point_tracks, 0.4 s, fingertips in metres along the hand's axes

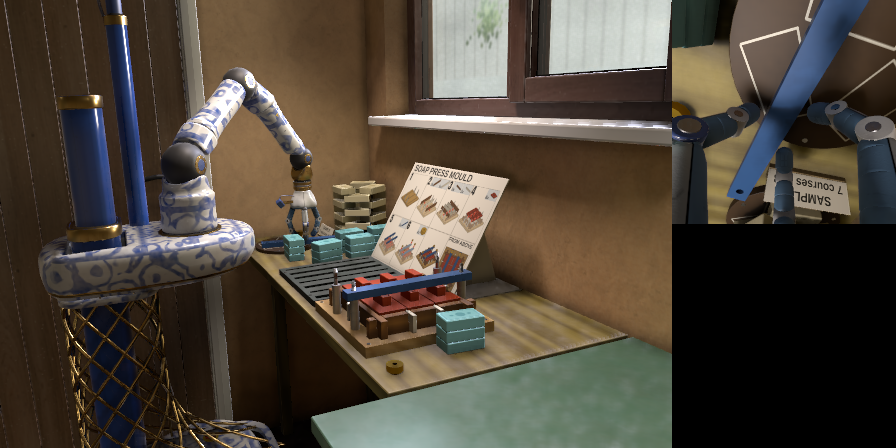R -104 33 1930, 4 98 21, -13 -20 97, 50, tips 0 -33 146, 28 16 147, -28 17 147. Base. Camera 468, -4 -98 -21
0: (302.1, 197.3, 1.904)
1: (304.6, 235.3, 1.896)
2: (303.0, 230.6, 1.963)
3 thumb: (0.000, -0.033, 0.146)
4 index: (0.028, 0.016, 0.147)
5 middle: (-0.028, 0.017, 0.147)
base: (0.000, 0.000, 0.000)

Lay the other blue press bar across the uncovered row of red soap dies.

0: (301.8, 199.1, 1.906)
1: (305.0, 237.0, 1.898)
2: (302.4, 232.3, 1.965)
